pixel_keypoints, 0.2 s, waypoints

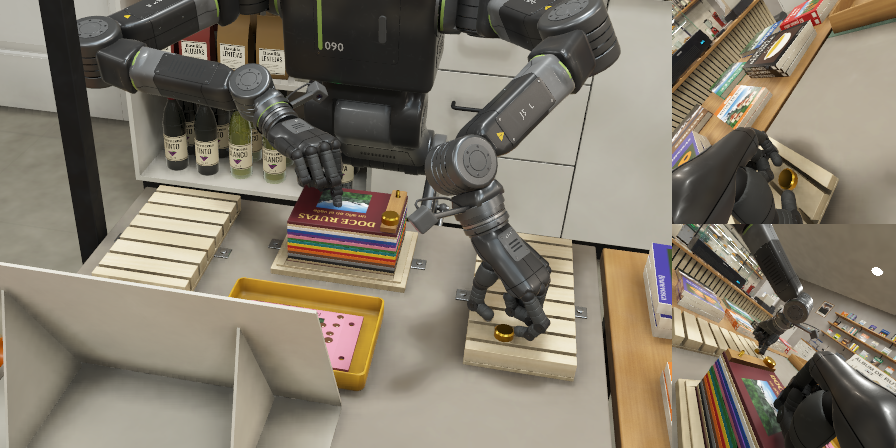R -1 -36 1254, 32 95 7, 51 -11 -85, 0, tips 21 44 80, 17 47 124, 6 43 74, -10 40 66, -23 39 60. L 217 136 1100, -3 84 54, -74 -38 55, 19, tips 17 -23 106, 17 -70 107, 6 -44 74, -10 -40 66, -22 -39 59. Camera 1531, 2 -84 -54

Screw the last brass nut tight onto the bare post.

R473367506493483509500481509t500500500i504482491m500500500r500500501l500501501 L679557505655659504677677506t500499500i500501500m500500501r501500500l500500500
